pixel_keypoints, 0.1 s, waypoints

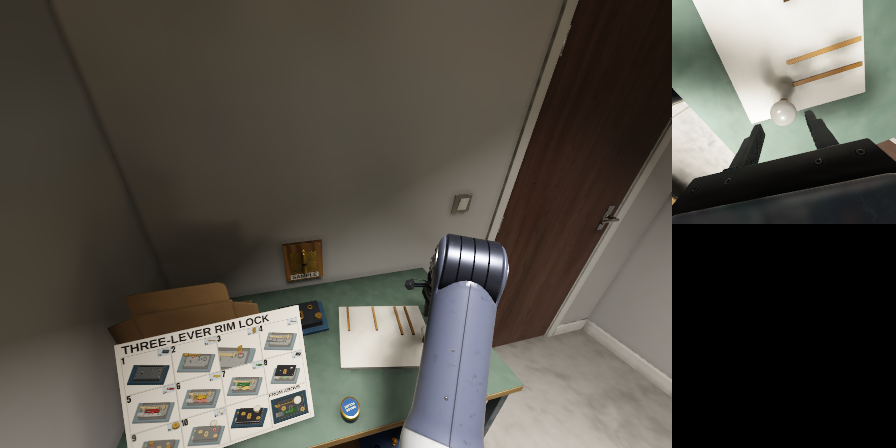R 308 318 816, 0 88 47, -1 -47 88, 60. Base. Camera 776, 0 -88 -47

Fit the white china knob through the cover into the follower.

R598610511595666511588637510 B500500500
